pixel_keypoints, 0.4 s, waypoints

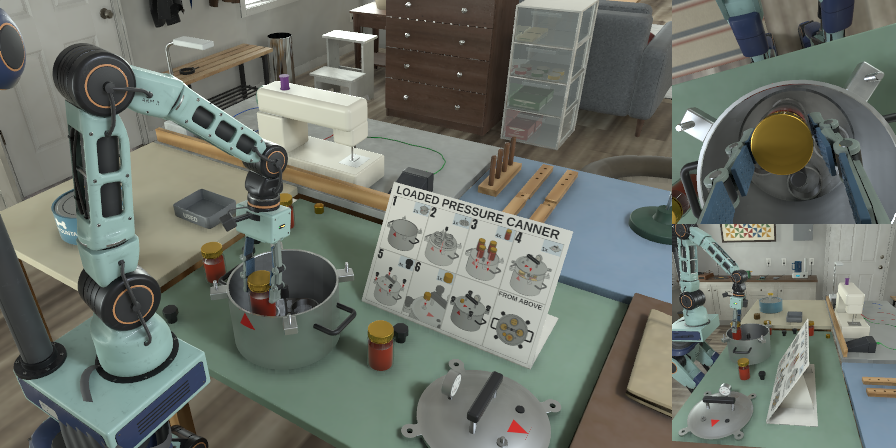R -154 131 1231, -7 91 40, -82 -28 49, 57. Base. Camera 1692, -4 -85 -53

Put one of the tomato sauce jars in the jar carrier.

R429542519440625521417609517 B500500500
